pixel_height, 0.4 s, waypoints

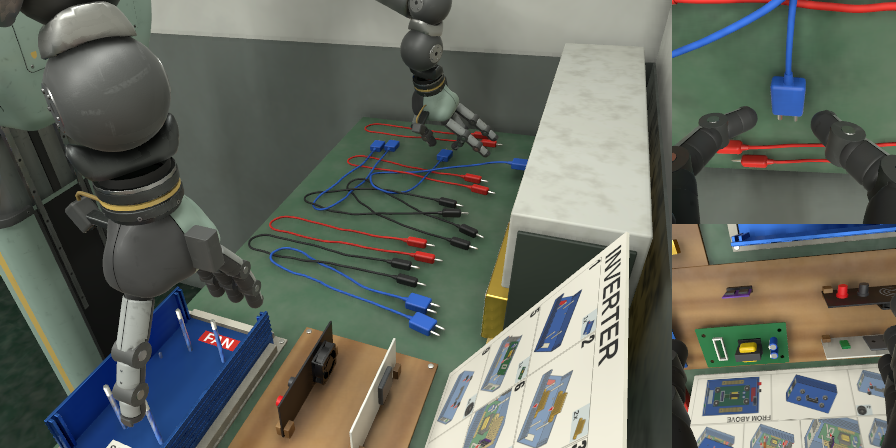R -158 351 338, 0 100 0, 42 0 91, 126, tips 0 -75 145, 23 74 147, 0 74 147, -23 74 147. L 191 521 1037, 25 94 25, -82 7 57, 35, tips 0 27 145, 23 -103 129, 0 -25 146, -23 -103 129. Base. Camera 567, -4 57 82, 100 7 0

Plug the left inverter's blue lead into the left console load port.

R188339215 L442151020500500500499t500500500i500500500m500500500r500500500 B500500500
